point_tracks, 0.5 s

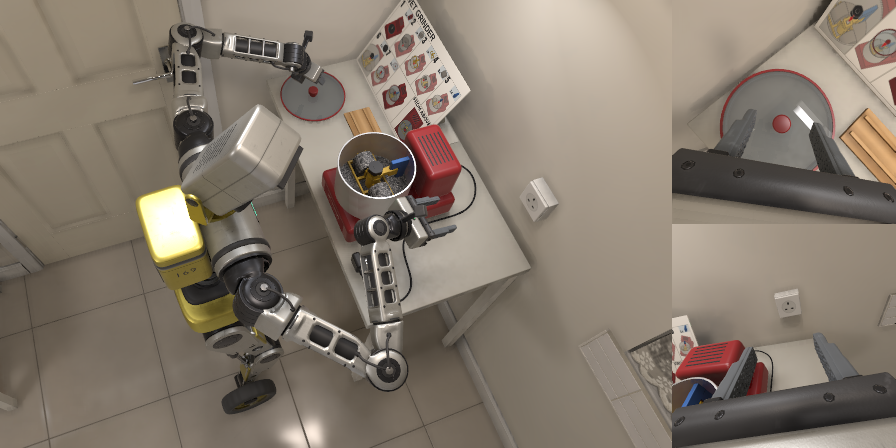R 248 -21 1339, 83 -17 54, 42 82 -38, 70. L -76 -466 1794, 22 1 98, 84 51 -19, 66. Base. Camera 1491, 7 -46 -89
0: (401.9, 222.7, 1.274)
1: (431.7, 198.4, 1.356)
2: (450.6, 229.8, 1.321)
10: (300.2, 63.8, 1.677)
11: (322.3, 81.0, 1.786)
12: (299.6, 68.3, 1.803)
base: (0.000, 0.000, 0.000)

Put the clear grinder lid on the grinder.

0: (402.0, 222.6, 1.274)
1: (431.7, 198.3, 1.356)
2: (450.6, 229.7, 1.321)
10: (302.3, 77.3, 1.733)
11: (321.5, 92.4, 1.843)
12: (303.2, 81.8, 1.857)
